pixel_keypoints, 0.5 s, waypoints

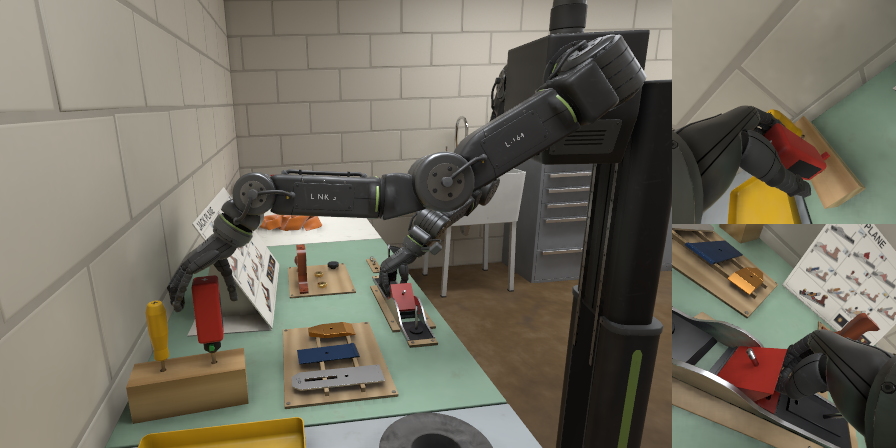R 147 175 1122, 4 98 20, -100 4 -1, 5, tips 13 30 104, 20 48 106, 5 47 105, -8 34 53, -18 33 48. L -218 125 751, 3 96 27, 98 -9 20, 74, tips 13 4 105, 18 -83 106, 3 -82 105, -10 -83 102, -24 -83 88. Base. Camera 1357, -3 -96 -27

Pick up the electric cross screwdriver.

R556533500561602500554602500t500502499i499498499m500499499r500500500l500500500 L363509500397607499345616501t500495500i500504500m500505500r500505500l500502501 B500500500
